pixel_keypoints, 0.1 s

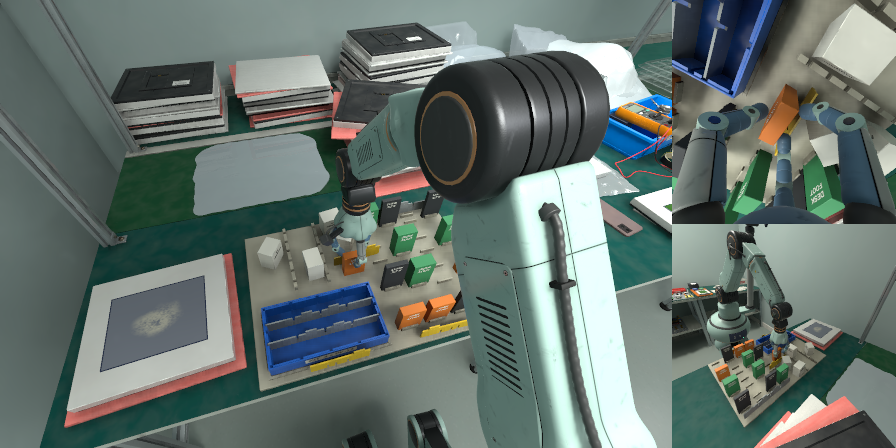R 43 73 746, 0 73 69, -27 -66 70, 40, tips 0 -29 146, 24 15 146, -24 14 146. Base. Camera 1437, 0 -66 -76

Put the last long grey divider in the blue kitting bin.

R519477474522548473514519481t500500500i501500500m500500500 B500500500
